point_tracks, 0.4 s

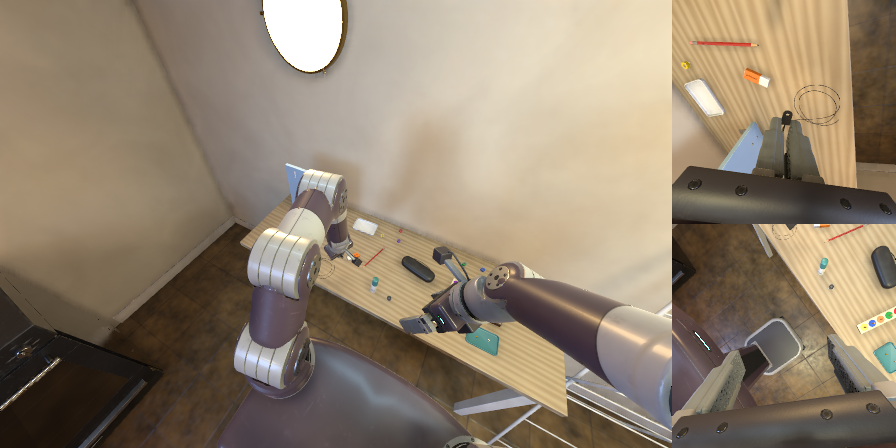R 188 188 513, -26 43 86, 82 -38 43, 94. L 13 113 940, 3 34 94, -82 54 -17, 9. Base. Camera 967, 0 -66 -75
0: (462.7, 302.2, 0.410)
1: (404.2, 325.6, 0.489)
2: (439.2, 296.8, 0.538)
10: (337.5, 243.9, 0.827)
11: (335.2, 253.8, 0.937)
12: (341.3, 249.7, 0.942)
base: (0.000, 0.000, 0.000)

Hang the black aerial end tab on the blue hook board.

0: (462.7, 302.4, 0.410)
1: (404.2, 325.7, 0.489)
2: (439.2, 296.9, 0.538)
10: (332.9, 230.5, 0.803)
11: (333.8, 241.8, 0.914)
12: (337.0, 237.8, 0.918)
